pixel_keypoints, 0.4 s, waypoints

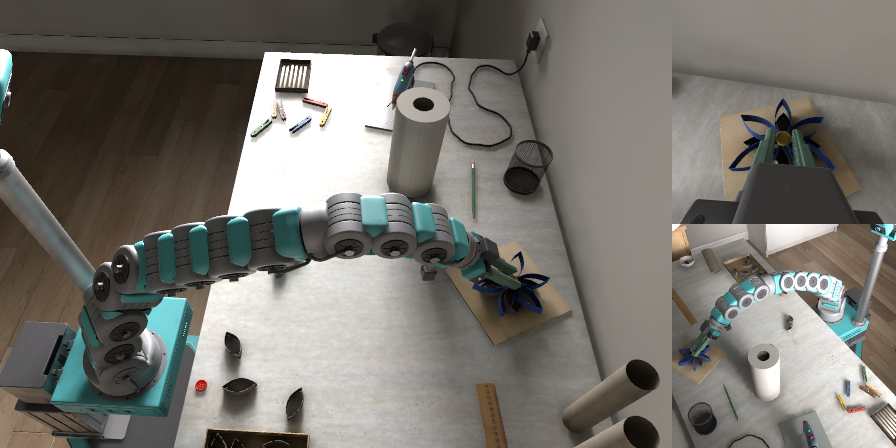R 338 101 937, 77 36 52, 2 81 -59, 21. Camera 895, 0 -59 -81

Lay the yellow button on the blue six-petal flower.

R634547500670560503677595496
